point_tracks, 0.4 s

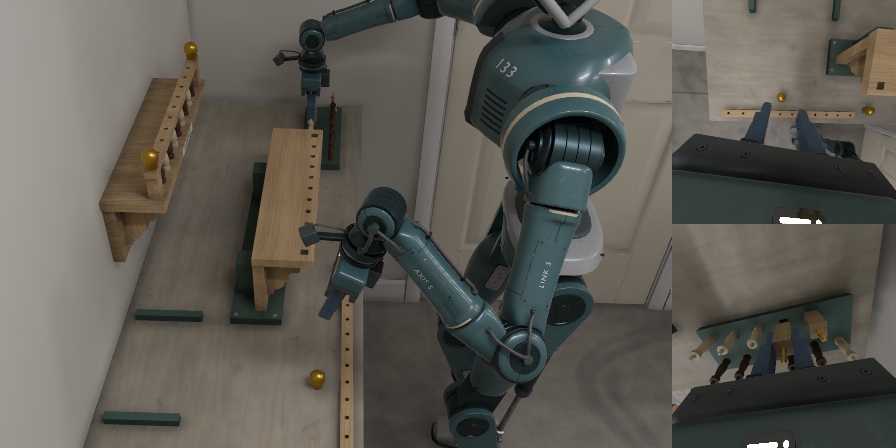R -63 -294 1930, -2 77 64, 3 -64 77, 21. L -10 125 1203, -36 67 65, 20 -62 76, 36. Base. Camera 1094, 2 -77 -64
0: (310.8, 67.4, 1.853)
1: (310.2, 113.4, 1.915)
2: (311.1, 105.1, 1.946)
10: (357.2, 252.6, 1.126)
11: (332.2, 288.6, 1.225)
12: (325.1, 313.0, 1.182)
base: (0.000, 0.000, 0.000)

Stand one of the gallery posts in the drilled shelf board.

0: (310.6, 36.2, 1.789)
1: (310.2, 82.8, 1.858)
2: (310.7, 78.8, 1.874)
